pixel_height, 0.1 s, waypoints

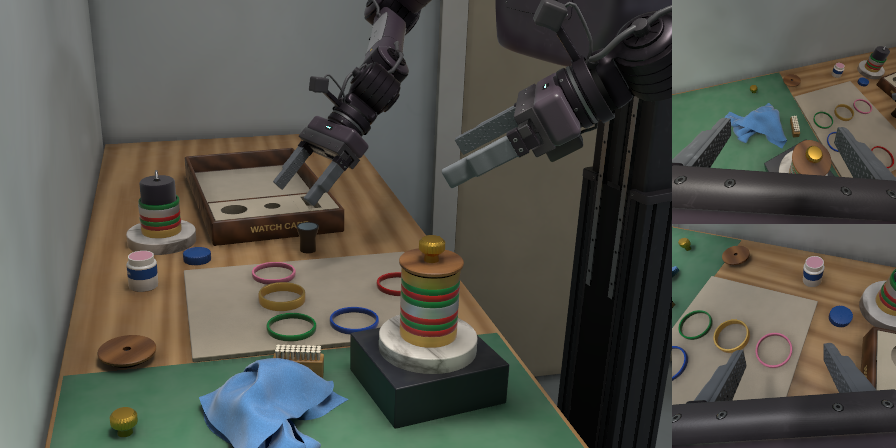R -62 450 1278, -60 68 -42, -57 -1 82, 82. L 133 264 848, -82 54 19, 24 1 97, 110. Base. Camera 587, 0 37 93, 100 0 0

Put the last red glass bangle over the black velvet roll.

R326193136500492499500 L462155323500500500500 B500500500
